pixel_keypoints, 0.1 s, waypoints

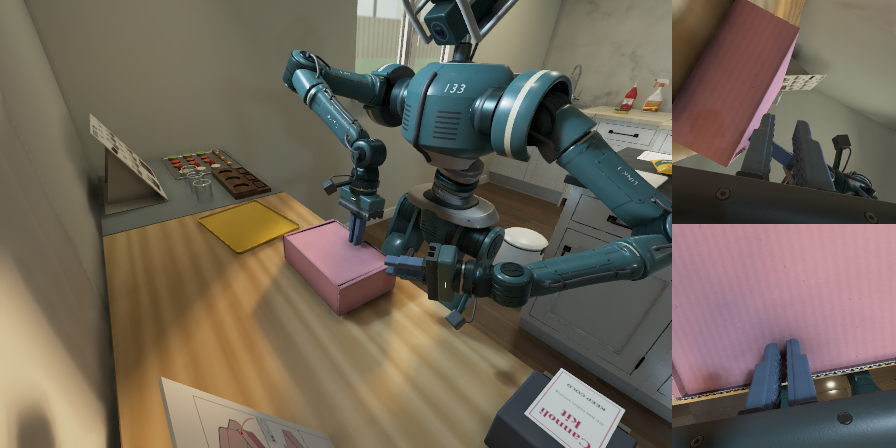R 47 36 746, -12 91 39, -57 -39 72, 7. L 113 85 616, -89 -9 45, -22 -78 -59, 18. Base. Camera 481, 1 -87 -49

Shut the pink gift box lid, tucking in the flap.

R515426459515505453504495468 L661591464592566452592587454
